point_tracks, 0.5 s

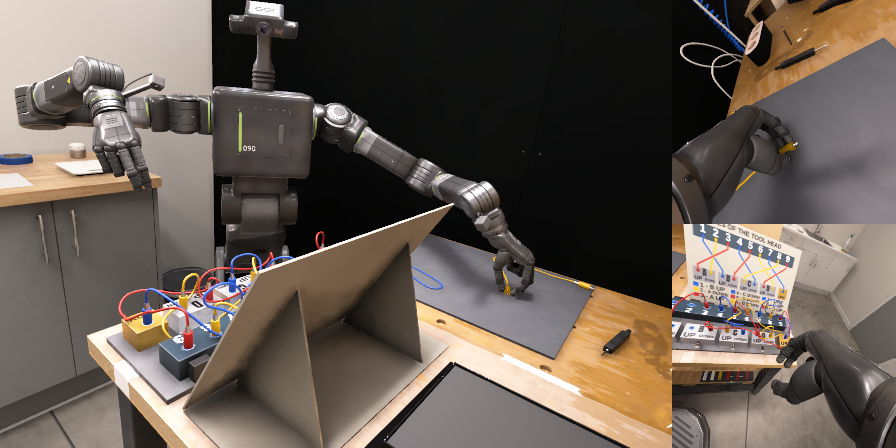R -378 -82 791, 15 90 41, 42 32 -85, 26, tips 15 26 124, 24 67 125, 6 67 125, -10 41 66, -21 39 60. L 408 152 958, -8 95 31, -92 -19 33, 9, tips 15 -34 124, 23 -59 125, 6 -59 125, -10 -41 59, -21 -40 54. Base. Camera 1292, 8 -95 -32
0: (118.2, 119.1, 0.741)
1: (141.1, 178.1, 0.810)
2: (141.3, 183.6, 0.771)
3: (0.015, 0.026, 0.124)
4: (0.024, 0.067, 0.125)
5: (0.006, 0.067, 0.125)
6: (-0.010, 0.041, 0.066)
7: (-0.021, 0.039, 0.060)
10: (518.9, 240.0, 0.920)
11: (500.9, 285.8, 0.963)
12: (514.2, 288.8, 0.953)
13: (0.015, -0.034, 0.124)
14: (0.023, -0.059, 0.125)
15: (0.006, -0.059, 0.125)
16: (-0.010, -0.041, 0.059)
17: (-0.021, -0.040, 0.054)
base: (0.000, 0.000, 0.000)

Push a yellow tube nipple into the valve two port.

0: (118.4, 119.2, 0.741)
1: (141.2, 178.3, 0.810)
2: (141.5, 183.8, 0.771)
5: (0.006, 0.068, 0.126)
7: (-0.022, 0.040, 0.059)
10: (518.2, 229.7, 0.916)
11: (502.3, 276.7, 0.957)
12: (511.3, 278.7, 0.950)
13: (0.016, -0.042, 0.122)
14: (0.023, -0.055, 0.124)
15: (0.006, -0.055, 0.123)
16: (-0.010, -0.042, 0.057)
17: (-0.022, -0.042, 0.051)
